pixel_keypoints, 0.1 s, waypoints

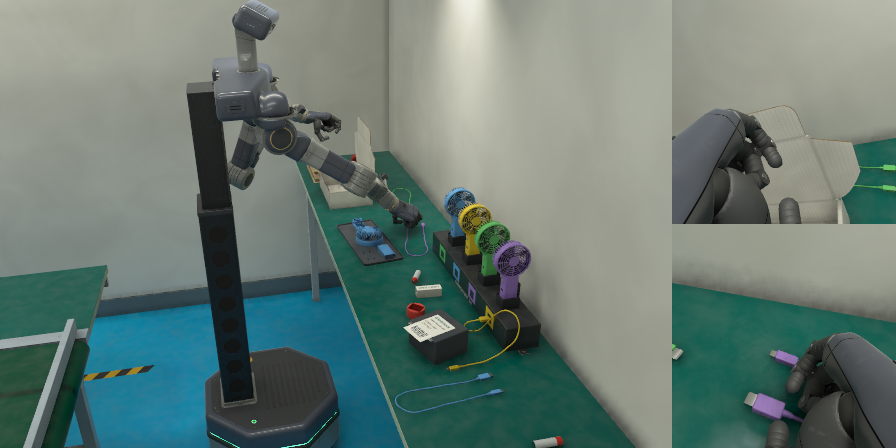R 267 2 2395, 6 65 76, 100 1 -9, 16, tips 18 25 106, 17 68 108, 6 44 75, -10 40 66, -22 39 59. L -11 -334 2444, 50 81 31, -76 58 -29, 17, tips 17 -25 106, 17 -70 108, 6 -44 74, -10 -40 66, -22 -39 59. Base. Camera 1051, -4 -90 -43

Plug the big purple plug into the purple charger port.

R570473505563504505575504504t500500500i500500500m500500500r500500500l500500500 L481329500492374499501365500t499501501i500500500m500500499r500500499l500500500 B500501500
